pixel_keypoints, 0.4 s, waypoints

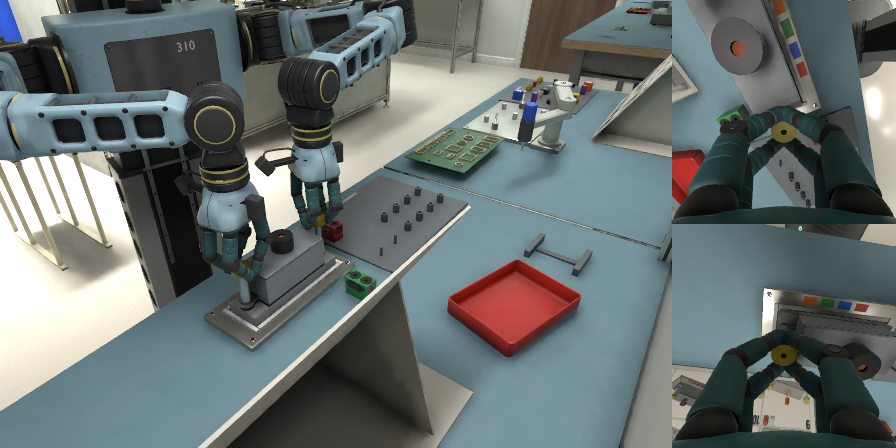R -135 60 659, 2 85 53, 50 -47 73, 0, tips 19 -5 131, 19 6 132, -19 7 131, -19 -6 130. L -32 -11 768, 2 84 53, -46 -47 76, 0, tips 19 3 130, 19 -5 131, -19 -6 131, -19 6 131. Base. Camera 508, -2 -84 -53

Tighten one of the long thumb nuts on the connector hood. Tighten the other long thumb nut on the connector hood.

R392449500396564505413557496t499493499i500505498m500505499r500494500 L476387500481483503478494496t500510501i500493499m500494500r500505499 B500500500
